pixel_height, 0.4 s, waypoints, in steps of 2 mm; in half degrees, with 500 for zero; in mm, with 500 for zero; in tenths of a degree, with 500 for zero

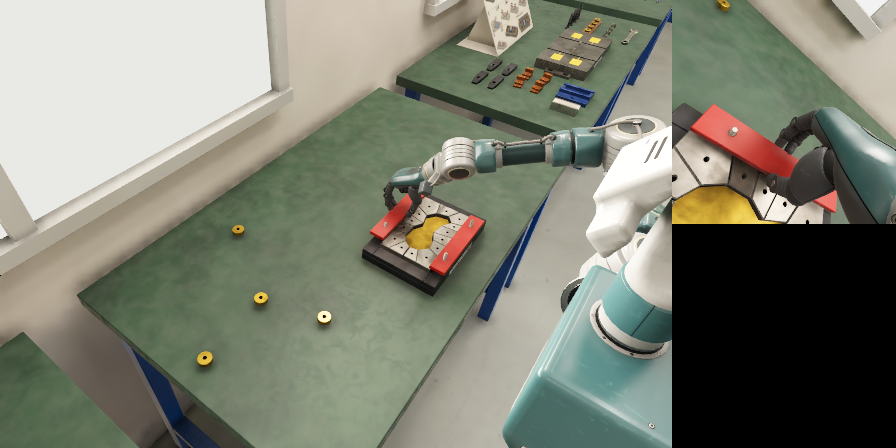R 181 782 880, -1 100 2, -80 -2 60, 32, tips 16 24 125, 24 71 125, 7 71 125, -10 43 56, -22 42 51. Base. Camera 1696, 2 69 72, 100 -2 0

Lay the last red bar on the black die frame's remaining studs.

R400211452500501500486t502524492i499488497m499489496r500500500l501498502 B500500500
